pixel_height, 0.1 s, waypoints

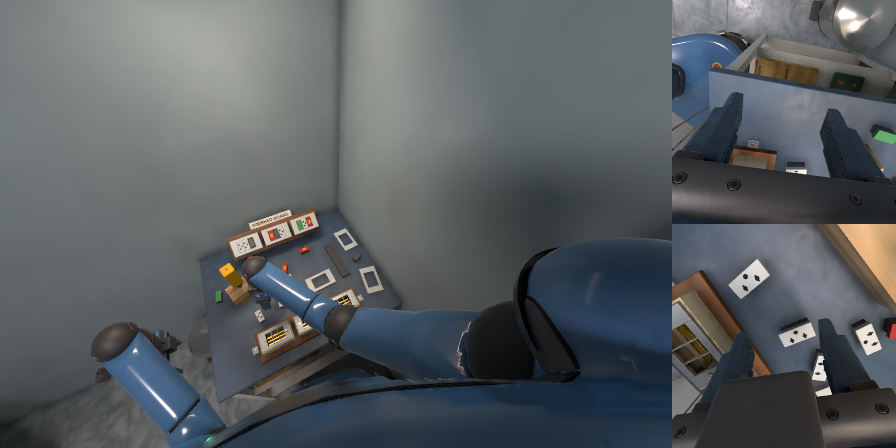R -257 826 315, -7 100 -1, -17 0 99, 62. L -471 757 108, 0 100 0, -44 0 90, 72. Base. Camera 932, 0 78 63, 100 0 0

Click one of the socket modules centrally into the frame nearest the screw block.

R278297058503472492500 L174357174500500500500 B500500500
